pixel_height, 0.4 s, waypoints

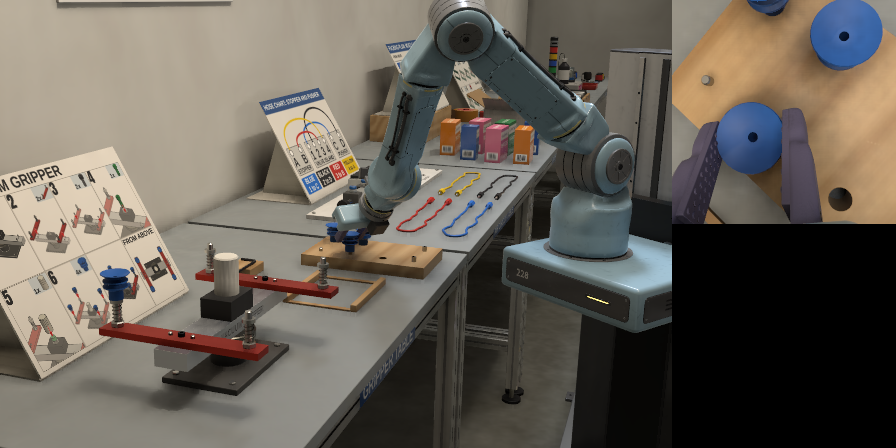R 49 469 1741, -33 73 60, 87 -1 49, 37. Base. Camera 511, 0 25 97, 100 -1 0

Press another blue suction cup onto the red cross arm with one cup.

R353215084500500500491 B500500500
